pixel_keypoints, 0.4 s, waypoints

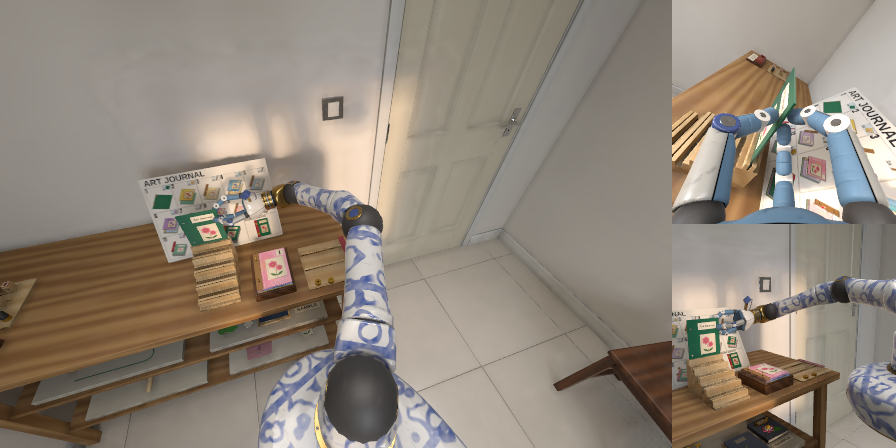R -369 -25 831, -94 31 -12, -31 -66 68, 11, tips 0 -15 145, 11 7 144, -11 6 144. Base. Camera 1601, 0 -71 -70

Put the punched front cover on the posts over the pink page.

R417469497379493495379481503t500497502i505503503m494503503 B500499500
